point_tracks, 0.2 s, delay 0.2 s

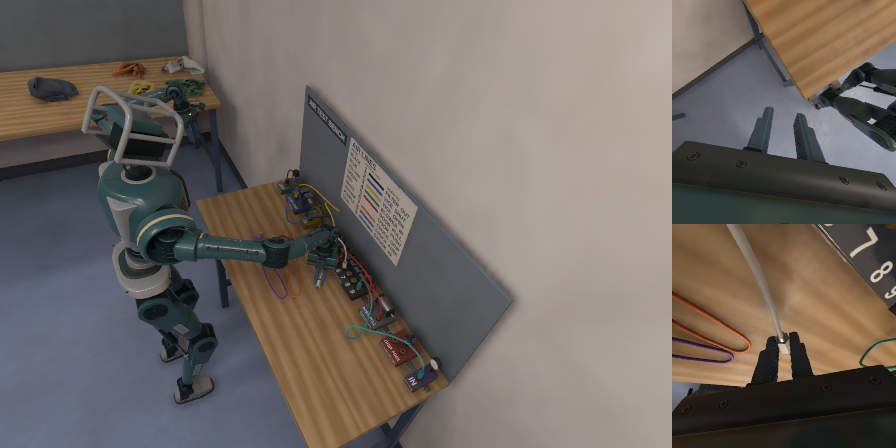R -66 225 1594, -16 92 35, 97 21 -11, 15. L -612 -376 1771, 15 76 63, -28 65 -71, 27. Base. Camera 1344, 13 -70 -70
0: (322.7, 253.1, 1.552)
1: (313.7, 279.7, 1.596)
2: (322.4, 281.7, 1.592)
10: (182.9, 110.4, 1.695)
11: (190.8, 139.0, 1.755)
12: (196.5, 133.6, 1.788)
base: (0.000, 0.000, 0.000)

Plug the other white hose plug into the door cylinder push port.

0: (319.0, 250.3, 1.469)
1: (317.1, 274.5, 1.541)
2: (321.8, 276.1, 1.533)
10: (182.8, 110.4, 1.695)
11: (190.7, 139.0, 1.754)
12: (196.4, 133.6, 1.788)
